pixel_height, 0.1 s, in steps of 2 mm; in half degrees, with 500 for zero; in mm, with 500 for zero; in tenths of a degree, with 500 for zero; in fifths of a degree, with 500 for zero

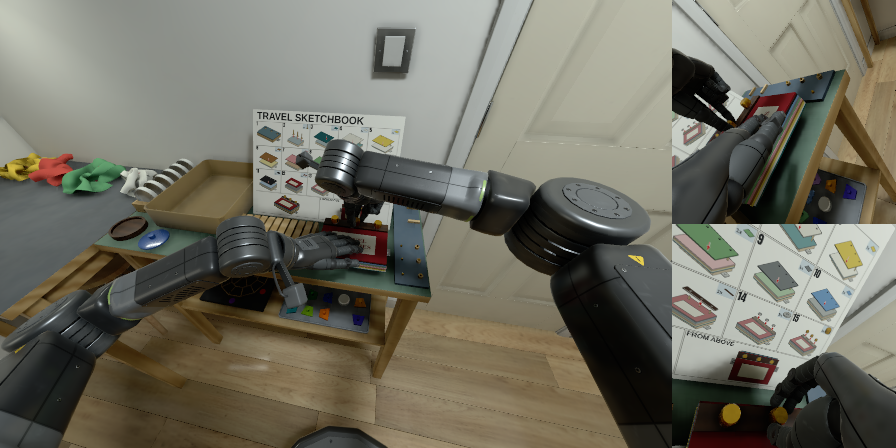R 48 379 423, -4 100 1, 60 2 80, 14, tips 14 31 125, 25 60 125, 6 61 125, -10 43 55, -22 42 51. L -29 426 284, 9 99 8, -78 12 -62, 30, tips 56 -104 75, 27 -143 96, 5 -154 102, -18 -145 98, -40 -123 85. Base. Head 4 33. Camera 1258, -1 68 73, 100 1 0

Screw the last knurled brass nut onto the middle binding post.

R356219439502438500508t500496499i500505500m500505500r500500500l500500500 L323279411494500505485t500500500i500500500m501521518r500501501l500501501 B500500500
